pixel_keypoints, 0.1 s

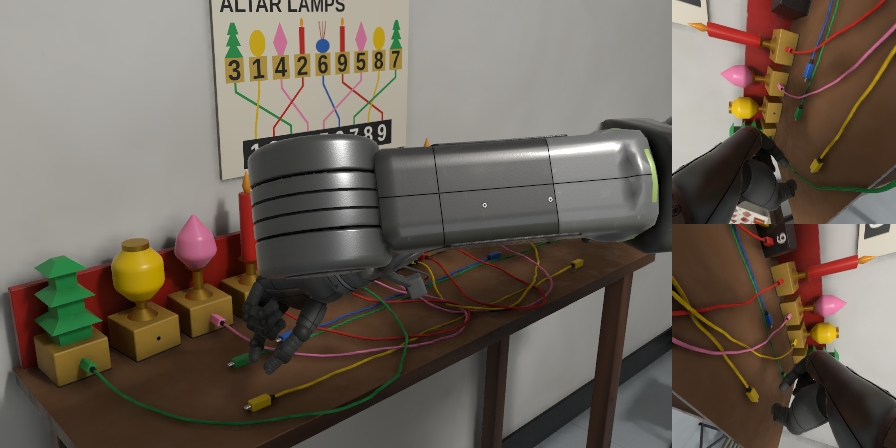R 456 21 1272, 48 60 63, -67 -22 71, 9, tips 15 30 124, 15 64 125, 7 44 74, -10 40 66, -22 39 59. L -88 163 824, -49 85 -17, 63 21 -74, 9, tips 15 -30 124, 15 -64 125, 6 -43 74, -10 -40 66, -22 -39 59. Base. Camera 469, -1 -95 -30

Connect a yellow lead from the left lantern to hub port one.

R721474510744534511733529507t500500500i499499500m500500499r500500499l501499500 L476596511435727513424717508t500500500i499500500m500500500r500500500l500501500 B500500500
